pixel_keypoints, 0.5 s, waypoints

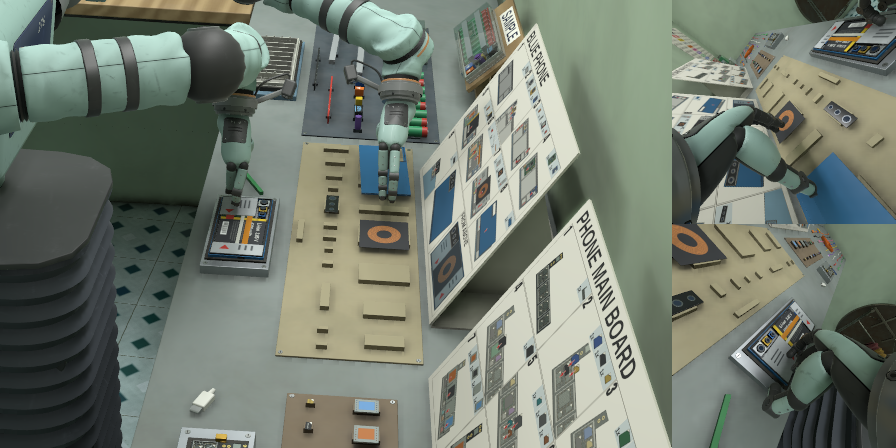R -143 -48 1661, -5 78 62, -5 62 -78, 28, tips 13 13 91, 12 72 95, 5 37 63. L 75 -68 1675, -5 86 50, 4 -50 86, 81, tips 13 9 103, 18 -87 105, 4 -89 105. Base. Camera 853, 5 -86 -52

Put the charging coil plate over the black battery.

R403347499404435498402461500t500500499i501495497m501500499 L555322500t500500501i500498500m500500500 B500500500
